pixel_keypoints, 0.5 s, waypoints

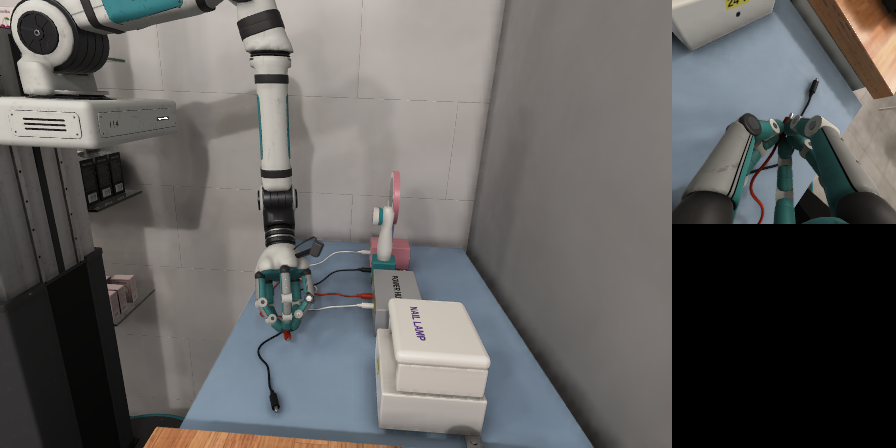R -92 184 707, 11 94 -33, -99 14 7, 9, tips 0 -13 146, 11 -4 145, 7 9 145, -6 11 146, -12 -6 146. Base. Camera 467, 4 -95 -32

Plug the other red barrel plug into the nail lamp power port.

R443574419477663453467671437t500501499i499501499m499499499r501496498l502503499 B500500500
